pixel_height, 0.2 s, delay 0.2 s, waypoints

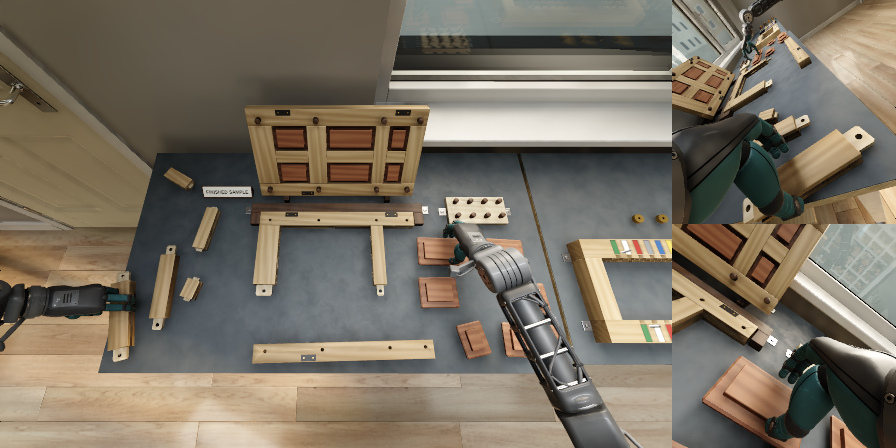R 310 744 223, 0 100 0, 3 0 100, 56, tips 15 11 124, 24 82 125, 6 83 125, -10 40 66. L -552 740 63, 0 100 0, -98 0 -22, 62, tips 15 -8 124, 24 -85 125, 7 -85 125, -10 -40 66. Base. Head 0 69. Camera 786, 0 93 36, 100 0 0

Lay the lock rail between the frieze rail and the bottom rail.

R450246042500500500499t500501500i500500500m500500500r500499501 L116312033500501500499t500500500i500501500m499500500r500500499 B500499500 E500500
